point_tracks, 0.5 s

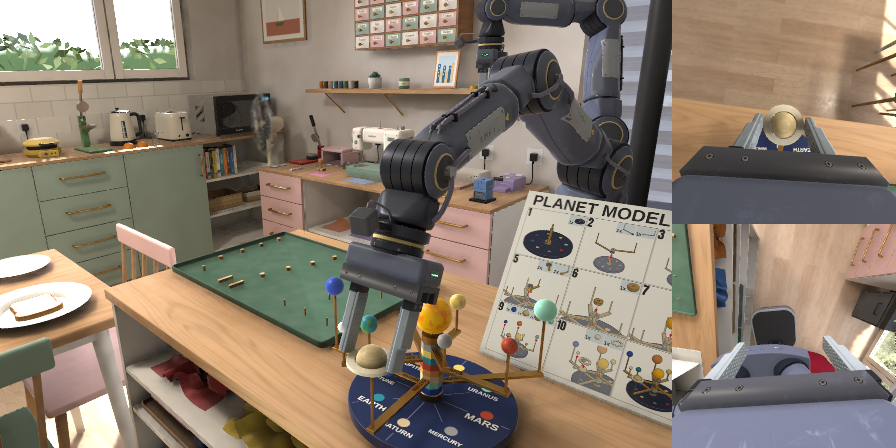R 424 -360 1384, 3 96 29, 48 -27 83, 110. L 41 150 583, -25 97 -2, -74 -17 64, 59. Base. Camera 1317, -3 -96 -29
0: (489.1, 49.0, 1.349)
1: (481.1, 95.6, 1.330)
2: (491.5, 93.3, 1.438)
10: (394.9, 251.7, 0.585)
11: (344.7, 339.6, 0.608)
12: (397.7, 362.5, 0.557)
base: (0.000, 0.000, 0.000)

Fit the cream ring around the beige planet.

0: (489.2, 49.0, 1.349)
1: (481.1, 95.6, 1.330)
2: (491.5, 93.3, 1.439)
10: (395.2, 251.4, 0.586)
11: (341.0, 337.5, 0.613)
12: (402.8, 364.1, 0.553)
